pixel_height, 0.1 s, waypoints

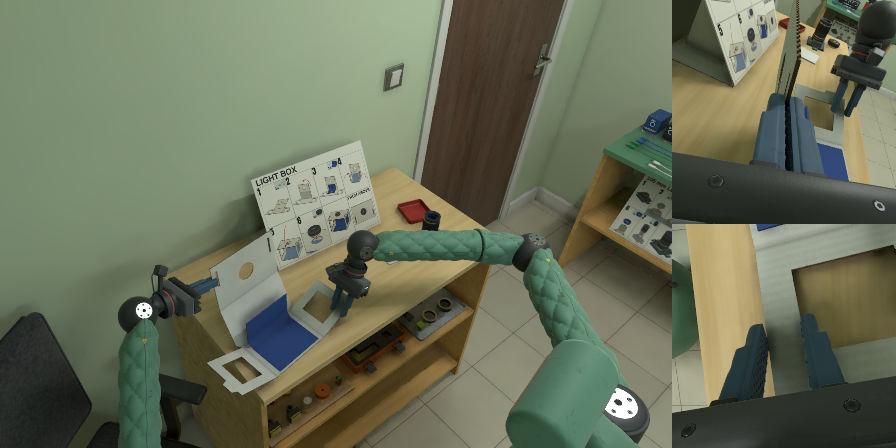R 66 1239 1063, -27 91 -31, -74 1 67, 27. L -268 1067 992, 67 20 71, 74 -12 -66, 2. Base. Camera 1285, 3 65 76, 100 -5 0

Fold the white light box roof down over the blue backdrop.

R338308046500501499493 L222290222524500527498 B500500500
